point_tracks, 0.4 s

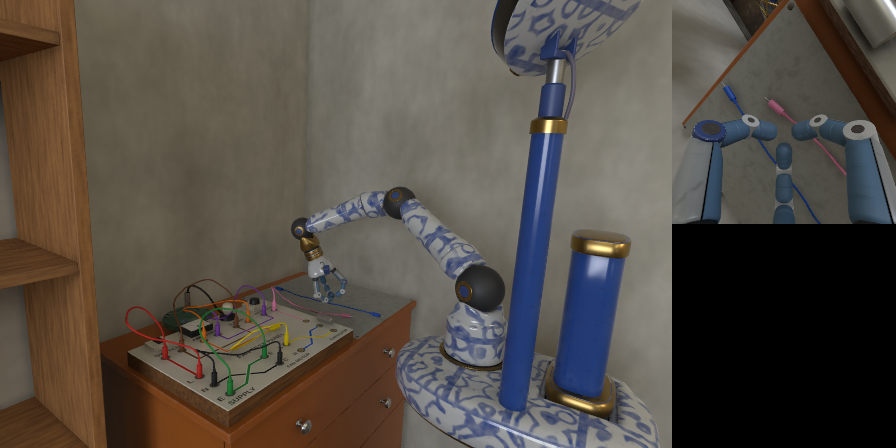R -6 244 1288, 41 91 10, -89 37 26, 18, tips 0 -17 132, 15 9 132, -15 9 133. Base. Camera 1439, 4 -98 -18
0: (318.3, 264.5, 1.276)
1: (338.5, 295.5, 1.283)
2: (328.1, 299.3, 1.293)
3: (0.000, -0.017, 0.132)
4: (0.015, 0.009, 0.132)
5: (-0.015, 0.009, 0.133)
base: (0.000, 0.000, 0.000)

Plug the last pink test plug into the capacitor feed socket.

0: (320.7, 271.6, 1.288)
1: (341.2, 302.1, 1.292)
2: (331.0, 306.1, 1.301)
3: (0.000, -0.016, 0.133)
4: (0.016, 0.009, 0.132)
